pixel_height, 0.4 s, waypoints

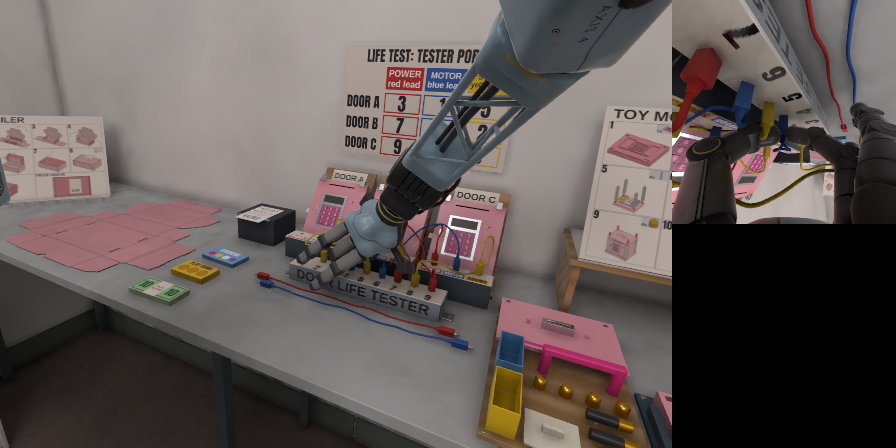R 48 341 724, -32 79 53, -85 1 -53, 5, tips 0 -16 157, 30 95 176, 0 12 160, -30 100 174. Base. Camera 402, 2 34 94, 100 -5 0

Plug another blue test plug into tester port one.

R350259062500500500515t500493501i500524485m500509500r500523483 B500500500
